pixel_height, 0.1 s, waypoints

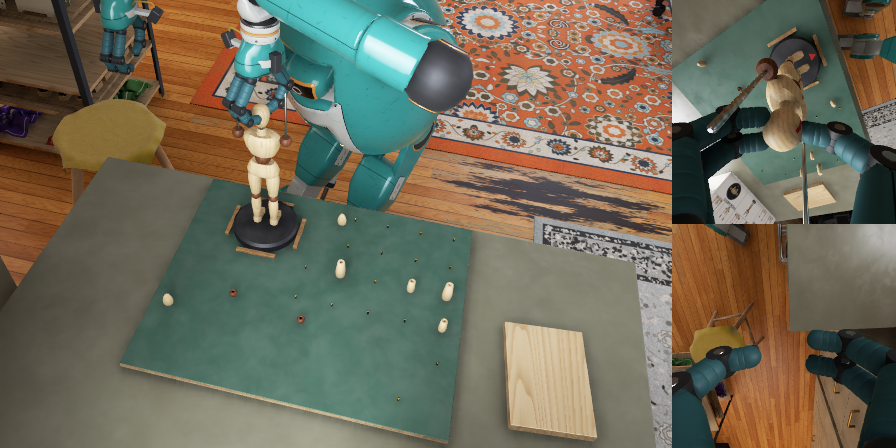R -358 734 1044, 0 100 -1, -21 -1 -98, 35, tips 0 -27 129, 12 26 131, -12 25 131. L -92 693 847, -2 99 -11, 69 9 72, 21, tips 0 20 129, 12 -19 130, -12 -18 130. Base. Camera 990, 4 75 66, 100 -5 0

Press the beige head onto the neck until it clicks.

R130062255500500500499t500501499i500499500m500500500 L260120289501501498486t500484492i500514492m500514493 B500500500
